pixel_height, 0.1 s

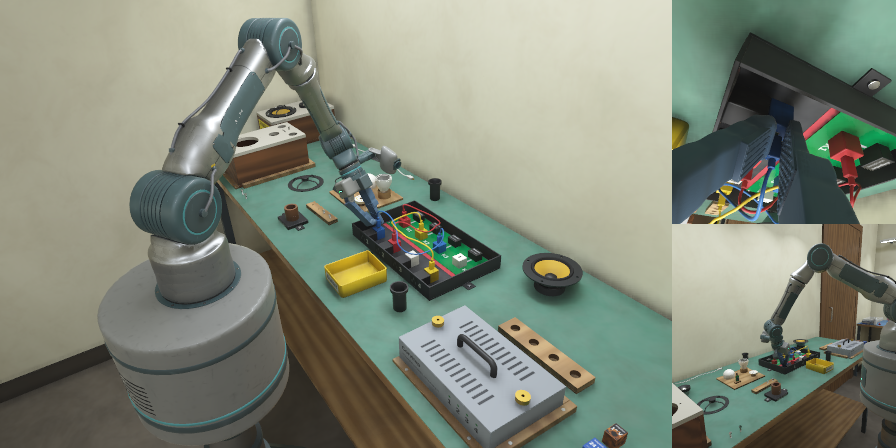R 44 735 1225, 38 86 -33, 75 -8 66, 9. Base. Camera 784, -5 51 86, 100 10 0

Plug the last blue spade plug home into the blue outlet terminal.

R376220049501500500510 B500500500
